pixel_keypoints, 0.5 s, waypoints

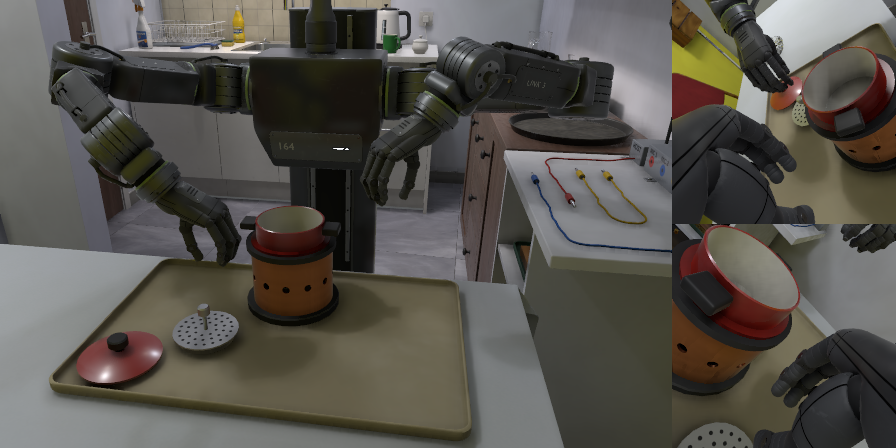R -182 44 779, 5 91 41, 100 -3 -6, 28, tips 12 19 104, 17 59 106, 3 59 105, -10 60 102, -23 61 91. L 79 -44 768, -2 91 41, 97 -9 23, 27, tips 13 -19 104, 18 -60 105, 3 -59 105, -10 -60 102, -23 -61 92. Base. Camera 503, 0 -91 -41

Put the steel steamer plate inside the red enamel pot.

R354478502351589504381591498t500499500i500500500m500500500r500499500l500500500 L580341476591465477557470478t500501500i500500500m500500500r500500500l500500500 B500500500
